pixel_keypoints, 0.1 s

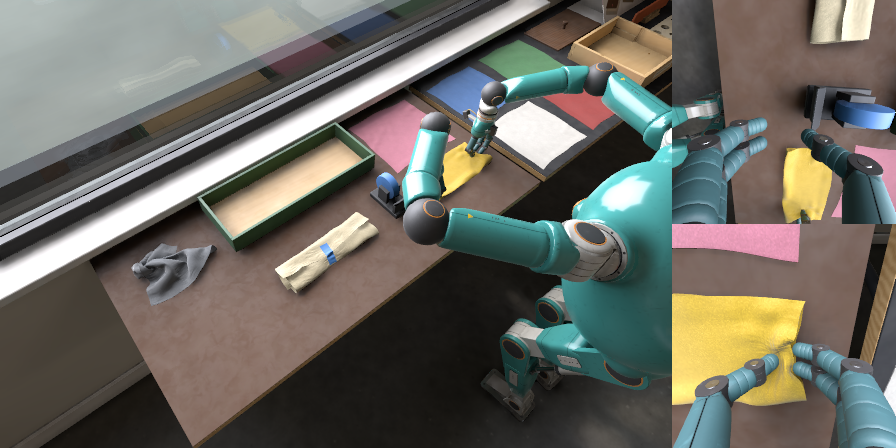R 471 -243 1555, 0 62 79, 74 -53 41, 14, tips 0 -14 142, 12 17 144, -12 17 144. L 246 -92 1291, 3 60 80, -63 -60 48, 37, tips 0 27 145, 12 -26 146, -12 -26 146. Base. Camera 1119, -2 -60 -80

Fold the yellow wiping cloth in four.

R646351501634395502639390499t500504499i500495499m500496499 L591405500578441501594460498t500501500i500500500m500500500 B500500500
